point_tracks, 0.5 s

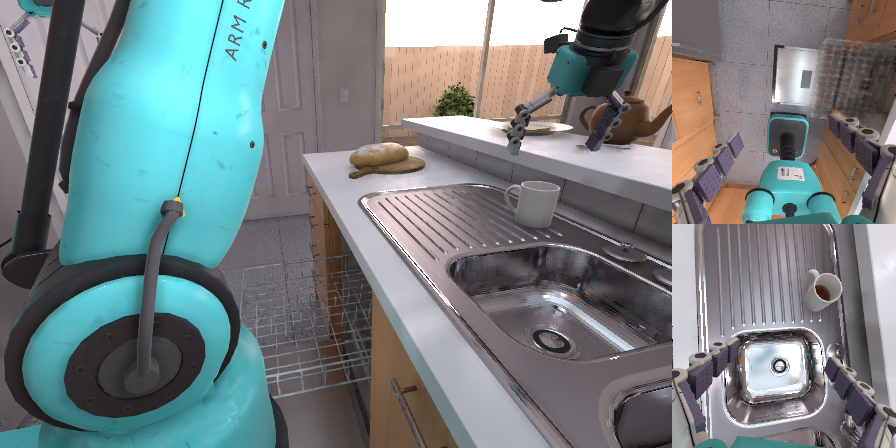R 368 -127 557, 9 68 73, 100 -3 -9, 116. L -536 -299 664, 3 91 41, 87 -23 44, 116. Camera 1240, -3 -91 -40
0: (582.9, 78.5, 0.470)
1: (508.7, 151.0, 0.563)
2: (592.6, 146.9, 0.551)
10: (49.1, 6.7, 0.615)
11: (111.0, 75.4, 0.694)
12: (29.2, 77.3, 0.634)

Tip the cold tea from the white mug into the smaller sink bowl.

0: (581.6, 119.9, 0.564)
1: (517.5, 164.9, 0.681)
2: (592.3, 165.6, 0.651)
10: (33.9, 6.1, 0.612)
11: (98.0, 75.2, 0.693)
12: (13.9, 77.1, 0.628)
